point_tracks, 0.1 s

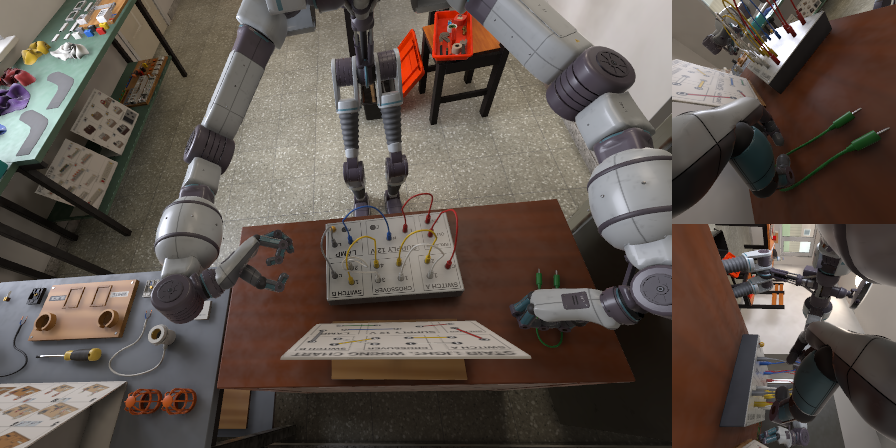R -106 97 747, 94 22 25, 17 -97 19, 28, tips 24 25 133, 24 92 135, 9 54 92. L 457 228 702, 12 66 75, 96 11 -24, 7, tips 24 -39 133, 26 -78 135, 8 -54 93. Base. Camera 799, -16 -48 -86
0: (240.1, 253.5, 0.717)
1: (288.9, 273.0, 0.742)
2: (292.8, 253.4, 0.751)
3: (0.024, 0.025, 0.133)
4: (0.024, 0.092, 0.135)
5: (0.009, 0.054, 0.092)
10: (559.3, 298.9, 0.612)
11: (543.6, 325.1, 0.698)
12: (530.1, 322.9, 0.705)
13: (0.024, -0.039, 0.133)
14: (0.026, -0.078, 0.135)
15: (0.008, -0.054, 0.093)
base: (0.000, 0.000, 0.000)

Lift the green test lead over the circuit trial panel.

0: (240.1, 253.5, 0.717)
1: (288.9, 273.0, 0.742)
2: (292.9, 253.2, 0.751)
10: (559.1, 299.5, 0.614)
11: (543.2, 325.7, 0.700)
12: (529.6, 323.1, 0.707)
13: (0.024, -0.038, 0.133)
